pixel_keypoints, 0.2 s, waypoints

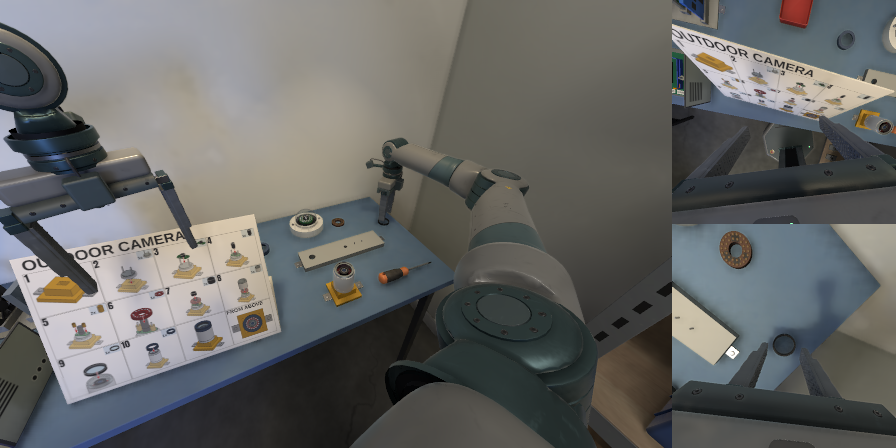R 200 -43 910, 0 80 60, 54 -50 68, 60. L -314 59 368, 0 80 60, 72 -42 56, 128. Base. Camera 557, 0 -80 -60

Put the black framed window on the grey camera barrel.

R552444503544491503551477503 L263456500 B500500500
